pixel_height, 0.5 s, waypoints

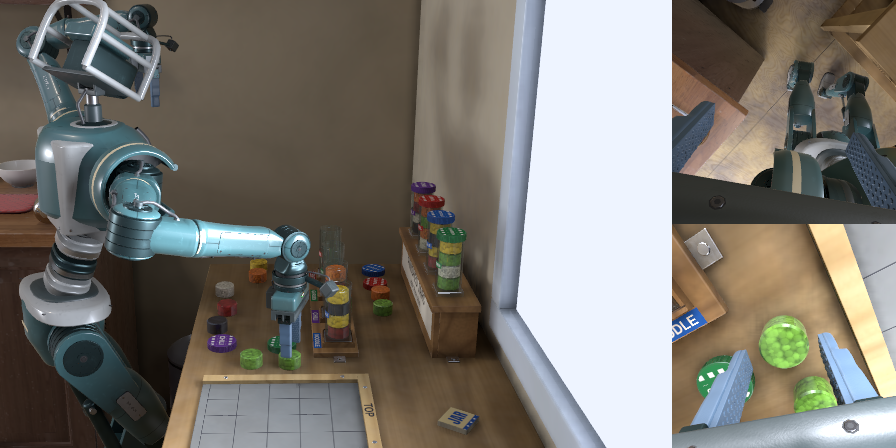R -75 712 1435, 1 100 1, -21 1 -98, 56. L -487 347 2110, 0 100 0, 52 0 -85, 110. Base. Camera 761, 1 31 95, 100 -2 0

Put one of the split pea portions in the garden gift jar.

R289350032 L146098414
